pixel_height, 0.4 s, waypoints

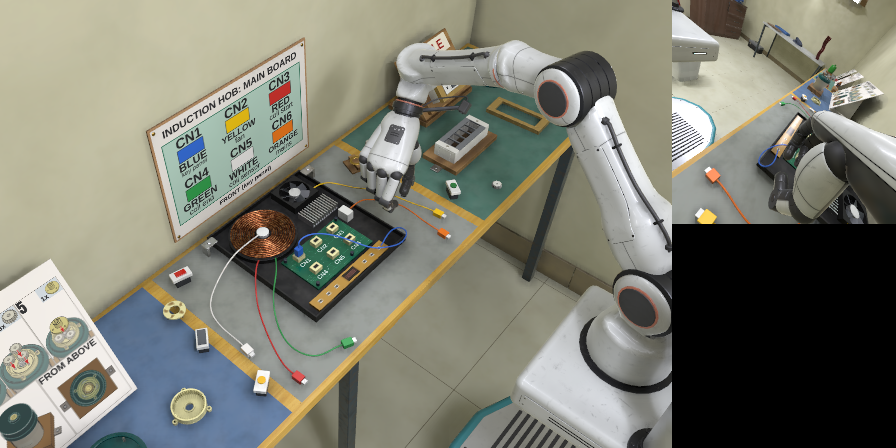R 137 1063 1070, 4 100 -8, -50 -5 -86, 12, tips 25 43 155, 24 91 157, 9 61 106, -14 57 94, -30 56 84. Base. Camera 1153, 0 73 69, 100 0 0

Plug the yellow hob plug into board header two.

R428199043482491455501t500499501i500500500m500500500r500500499l500500500 B500500500
